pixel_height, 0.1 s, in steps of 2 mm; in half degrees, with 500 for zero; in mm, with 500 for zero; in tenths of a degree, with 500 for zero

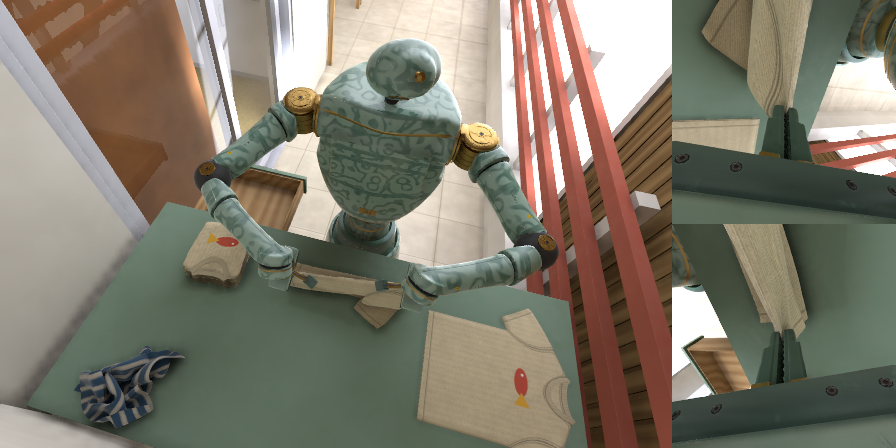R -82 922 473, 10 93 35, -24 36 -90, 3. L 243 876 406, 10 92 37, 24 -38 89, 3. Base. Camera 1811, 4 82 57, 100 -5 0

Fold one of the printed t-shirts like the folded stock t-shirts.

R289277438500500500497 L406297460501500499498 B500500500
